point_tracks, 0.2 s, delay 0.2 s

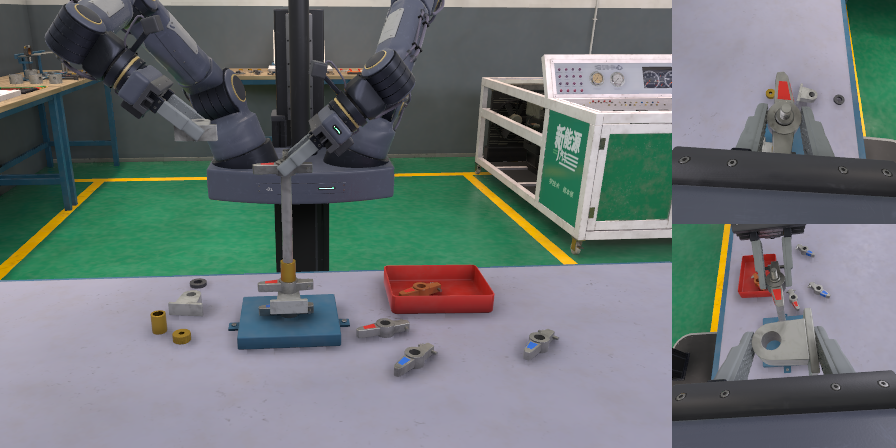R -223 -156 963, 76 59 28, 9 33 -94, 60. L -85 -100 1007, -77 63 15, -9 -33 94, 33. Base. Camera 548, 0 -94 -33
0: (133.3, 77.7, 0.929)
1: (199.9, 121.9, 1.000)
2: (193.3, 131.0, 0.925)
10: (339.3, 117.5, 0.990)
11: (284.7, 160.1, 1.032)
12: (285.0, 167.5, 0.982)
base: (0.000, 0.000, 0.000)

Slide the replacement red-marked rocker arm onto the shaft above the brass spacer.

0: (133.3, 77.4, 0.929)
1: (199.5, 122.2, 0.996)
2: (193.7, 130.1, 0.929)
10: (339.1, 168.7, 1.019)
11: (286.2, 211.0, 1.046)
12: (286.3, 214.7, 1.027)
